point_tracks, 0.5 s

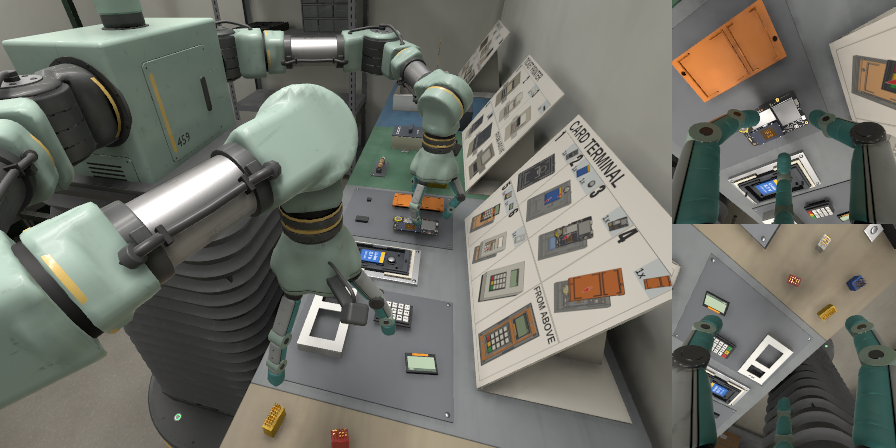R -18 122 424, 3 80 60, -100 -3 9, 142, tips 0 -82 147, 71 41 147, -71 41 147. L 201 -28 754, 3 80 59, 98 10 -18, 64, tips 0 40 147, 34 -20 147, -35 -20 147. Base. Camera 486, -3 -80 -60
0: (313.8, 247.7, 0.353)
1: (386.2, 324.3, 0.417)
2: (256.9, 317.5, 0.432)
3: (0.000, -0.082, 0.147)
4: (0.071, 0.041, 0.147)
5: (-0.071, 0.041, 0.147)
10: (434.2, 160.6, 0.682)
11: (445.9, 212.0, 0.746)
12: (406.9, 208.3, 0.762)
13: (0.000, 0.040, 0.147)
14: (0.034, -0.020, 0.147)
15: (-0.035, -0.020, 0.147)
base: (0.000, 0.000, 0.000)

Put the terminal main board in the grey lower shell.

0: (313.8, 247.6, 0.353)
1: (386.3, 324.2, 0.417)
2: (256.9, 317.4, 0.432)
10: (431.4, 170.1, 0.695)
11: (444.1, 220.0, 0.758)
12: (404.0, 216.0, 0.775)
13: (0.000, 0.042, 0.147)
14: (0.036, -0.021, 0.147)
15: (-0.037, -0.021, 0.147)
